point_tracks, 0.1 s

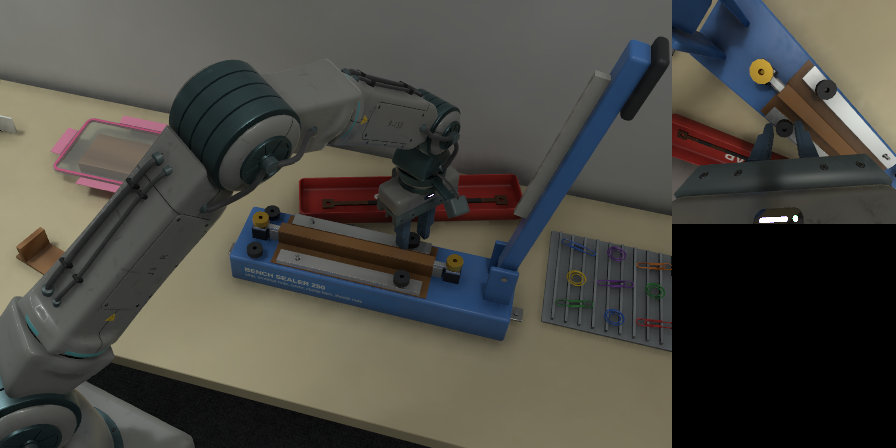R 117 17 1144, -1 67 74, -84 41 -37, 30. Base. Camera 951, 2 -66 -75
0: (418.9, 178.0, 1.054)
1: (424.8, 227.5, 1.153)
2: (398.8, 241.0, 1.135)
base: (0.000, 0.000, 0.000)

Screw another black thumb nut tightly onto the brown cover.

0: (419.5, 178.5, 1.054)
1: (419.1, 224.0, 1.158)
2: (405.1, 245.5, 1.129)
